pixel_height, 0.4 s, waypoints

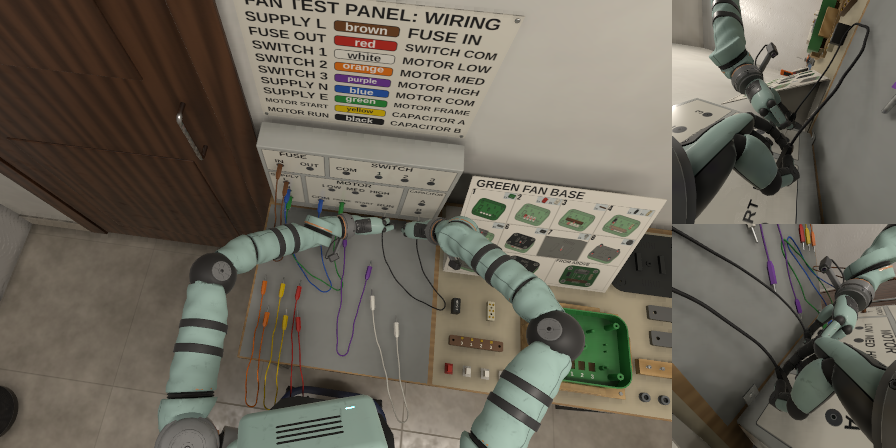R 211 1092 405, 22 85 47, -97 18 14, 1, tips 14 29 90, 15 47 92, 5 38 52. L 126 1091 416, 49 76 43, -86 50 11, 1, tips 15 -29 90, 18 -48 92, 6 -38 52. Base. Camera 1146, 0 93 36, 100 0 0

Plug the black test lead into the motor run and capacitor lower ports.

R415225048500500500499t501509496i502490494m500500500 L383221051500500500499t501491495i500509495m500500500 B500500500
